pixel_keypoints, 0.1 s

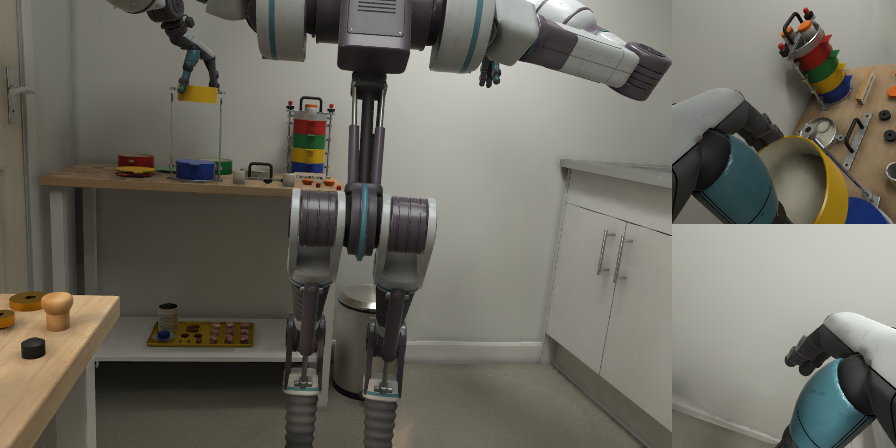R 502 -466 1776, -7 98 20, 0 -20 98, 119, tips 21 -14 152, 30 130 154, 6 130 155. L -422 -418 1685, -9 95 29, -53 20 -83, 117, tips 22 11 153, 30 -128 154, 6 -124 155. Base. Camera 1023, 7 -98 -20

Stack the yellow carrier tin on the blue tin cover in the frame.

R657227500 L363238500348298504377299497t500474505i499513503m500508500 B500500500
